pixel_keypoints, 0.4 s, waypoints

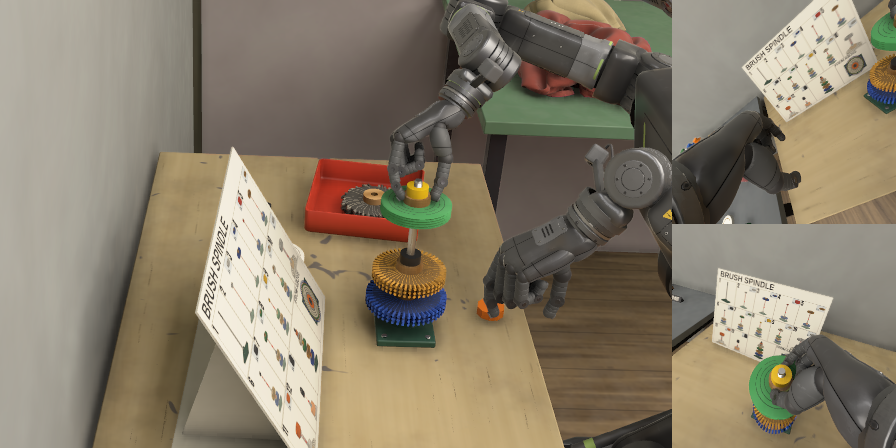R 118 -47 1627, -2 100 2, -100 -2 -7, 21, tips 15 22 124, 15 71 125, 6 45 63, -10 43 56, -22 42 51. L 229 104 1379, -6 85 52, 100 2 7, 36, tips 15 -12 124, 15 -81 125, 6 -44 74, -10 -40 66, -22 -39 59. Base. Camera 1027, 6 -86 -51

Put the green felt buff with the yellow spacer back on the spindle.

R578379518585500518568500518t501516496i502484497m500500500r500500500l500500500 L698500500703624500663623500t500500500i500501500m500500500r500500499l500499500 B500500500
